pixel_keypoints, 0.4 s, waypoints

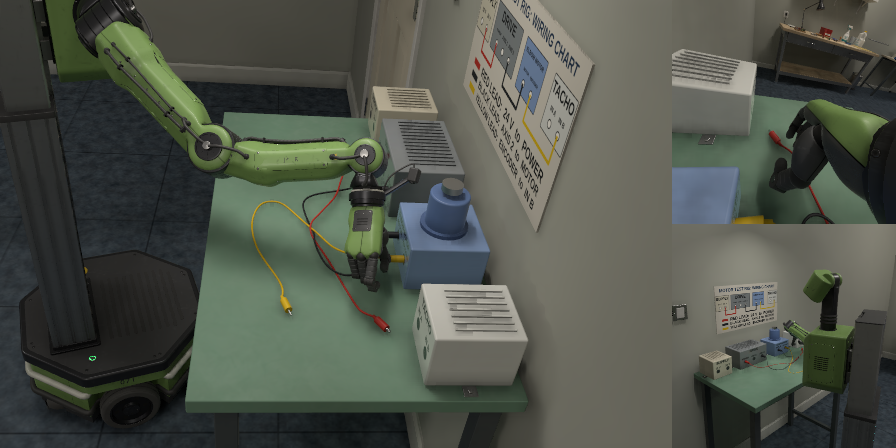R 80 104 1209, 21 85 48, -31 52 -79, 22, tips 17 21 106, 17 72 107, 6 43 74, -10 40 66. Base. Camera 857, 9 -79 -60

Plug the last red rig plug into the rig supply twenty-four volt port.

R526570489546639489541660493t500500500i500500500m500500500r500500499 B500500500
